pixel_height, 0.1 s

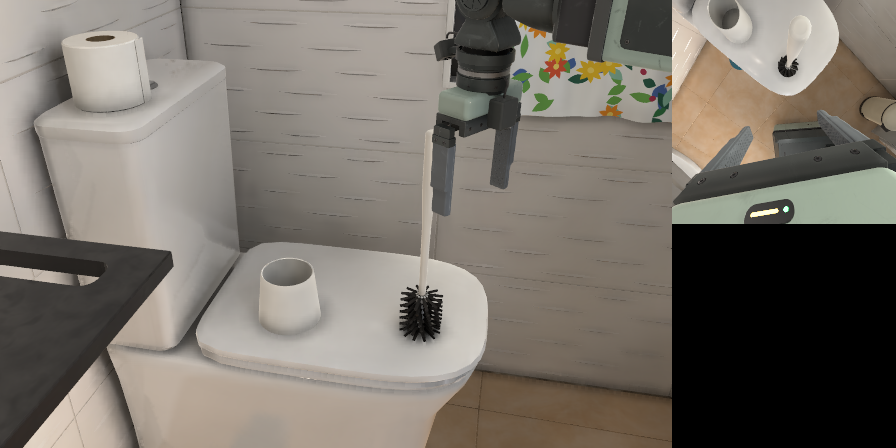R 178 373 762, 0 100 0, 76 0 65, 110. Camera 694, -1 48 87, 100 1 0

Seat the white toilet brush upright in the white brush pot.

R471180320500516499500
